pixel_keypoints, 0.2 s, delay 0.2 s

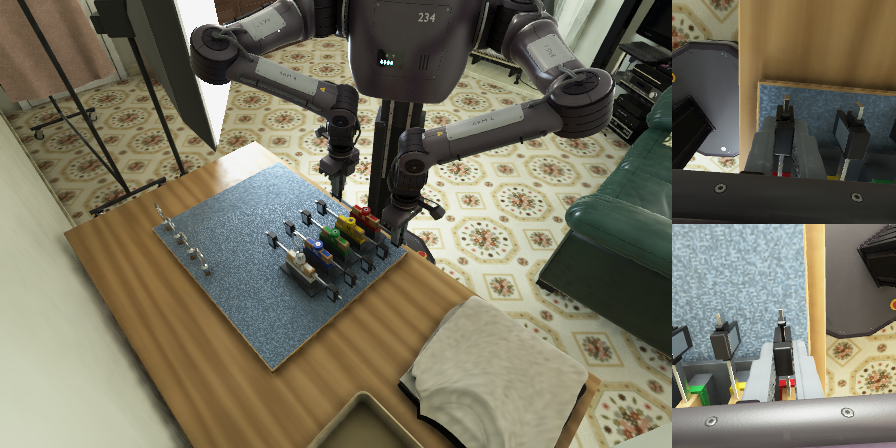R 6 -105 1034, -4 66 75, 71 -50 49, 14. L 165 33 945, 0 69 73, -71 51 -48, 14. Base. Camera 1542, 0 -69 -73

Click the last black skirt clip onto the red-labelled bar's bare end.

R501395504498448505503443499 L567468500558520504562514496 B500500500
